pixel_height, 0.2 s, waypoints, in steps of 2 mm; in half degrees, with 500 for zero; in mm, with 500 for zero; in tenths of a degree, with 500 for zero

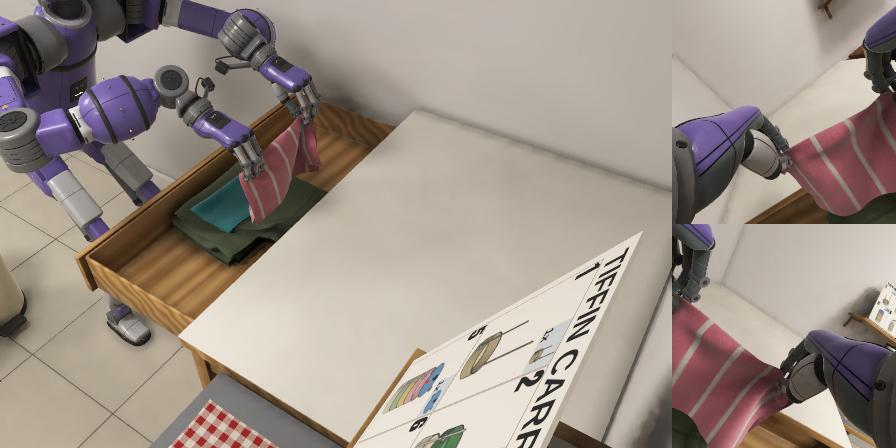R -193 784 1011, 30 94 -16, 77 -34 -54, 0, tips 17 47 121, 21 60 125, 3 59 124, -13 55 122. L -93 762 1158, 30 94 -15, -77 33 54, 0, tips 16 -43 122, 21 -57 125, 5 -55 125, -13 -51 122. Base. Camera 1744, -2 68 73, 100 3 0

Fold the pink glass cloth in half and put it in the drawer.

R254172472496500494500t502519490i500483494m501493497r500500500 L305123482495501494500t501490496i499507497m500504498r500499500 B500500500
